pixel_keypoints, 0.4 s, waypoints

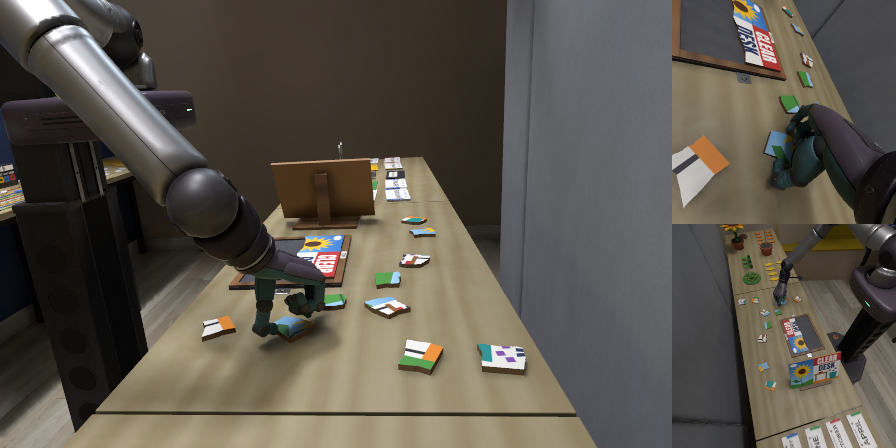R -63 145 651, 7 96 27, 71 -24 66, 30, tips 16 15 109, 16 78 110, 6 43 74, -10 40 66, -22 39 59. Base. Camera 319, -7 -96 -27

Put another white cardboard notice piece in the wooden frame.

R447536502444663507465647497t501507497i502493497m500500500r500500500l500500500 B500500500
